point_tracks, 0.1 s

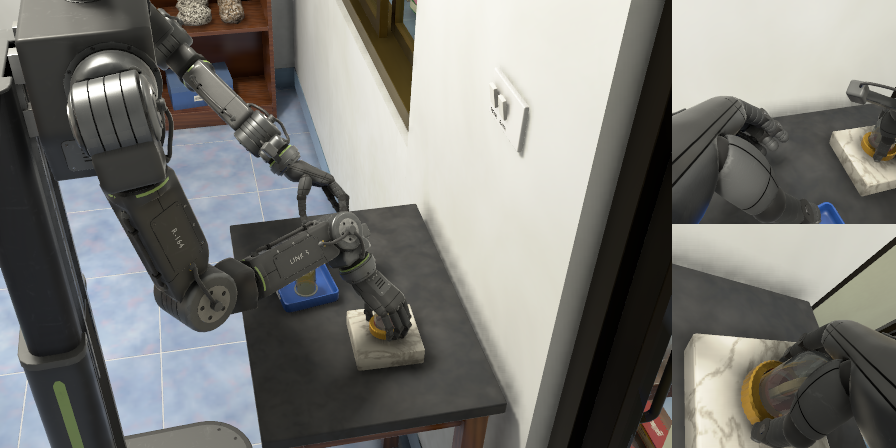R 89 178 1451, 0 78 63, 85 34 -41, 50, tips 12 8 105, 18 70 105, 3 69 106, -10 63 102, -23 66 92. L -23 -14 1531, 17 98 -7, -97 15 -19, 60, tips 13 -3 105, 17 -75 106, 3 -76 105, -11 -76 103, -23 -77 91. Base. Camera 1088, 0 -79 -62
0: (387.5, 272.8, 1.376)
1: (367.9, 314.9, 1.466)
2: (401.7, 329.9, 1.437)
3: (0.012, 0.008, 0.105)
4: (0.018, 0.070, 0.105)
5: (0.003, 0.069, 0.106)
6: (-0.010, 0.063, 0.102)
7: (-0.023, 0.066, 0.092)
10: (312.3, 153.6, 1.539)
11: (302.2, 218.9, 1.523)
12: (343.4, 212.5, 1.538)
13: (0.013, -0.003, 0.105)
14: (0.017, -0.075, 0.106)
15: (0.003, -0.076, 0.105)
16: (-0.011, -0.076, 0.103)
17: (-0.023, -0.077, 0.091)
base: (0.000, 0.000, 0.000)

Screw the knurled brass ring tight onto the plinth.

0: (386.4, 271.8, 1.378)
1: (371.3, 315.6, 1.464)
2: (396.3, 328.9, 1.438)
3: (0.016, 0.031, 0.102)
4: (0.017, 0.059, 0.104)
5: (0.004, 0.063, 0.105)
6: (-0.010, 0.062, 0.101)
10: (312.4, 153.5, 1.539)
11: (302.1, 218.8, 1.524)
12: (343.6, 212.4, 1.539)
13: (0.013, -0.002, 0.105)
14: (0.017, -0.076, 0.106)
